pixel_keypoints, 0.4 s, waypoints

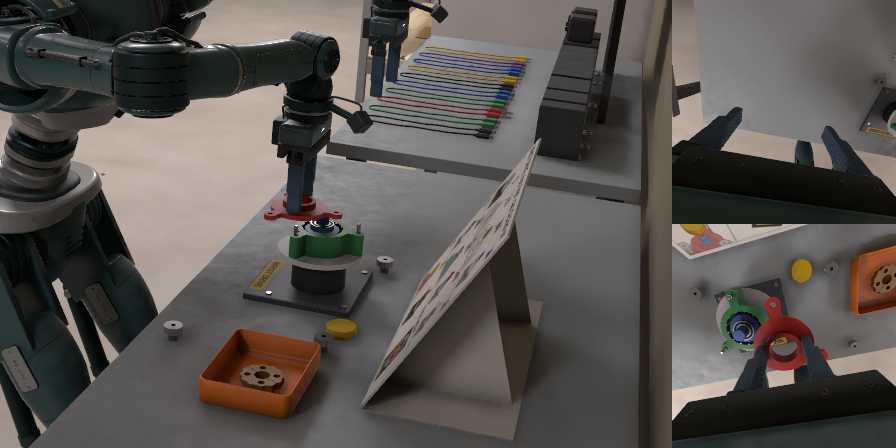R -52 -38 1586, -9 93 36, -26 33 -91, 47. L 86 -253 1967, -8 93 37, -27 33 -90, 110. Base. Camera 1540, 8 -93 -37

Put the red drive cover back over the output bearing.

R494332535493439531482456538 L553188500 B500500500
